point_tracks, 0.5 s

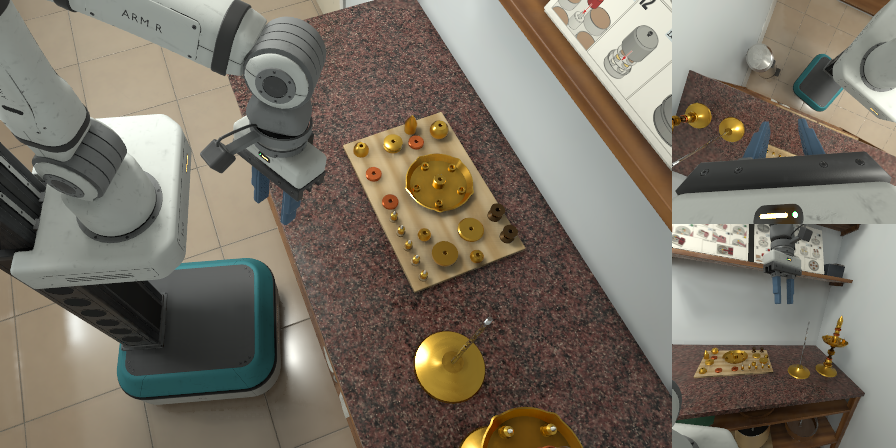R -82 -27 691, -14 59 79, -75 -59 31, 40. Base. Camera 1060, -2 -45 -89
0: (278.9, 137.8, 0.596)
1: (290.0, 215.8, 0.682)
2: (258.1, 189.8, 0.701)
base: (0.000, 0.000, 0.000)

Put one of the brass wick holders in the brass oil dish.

0: (332.1, 146.0, 0.756)
1: (346.3, 211.4, 0.831)
2: (316.2, 209.5, 0.834)
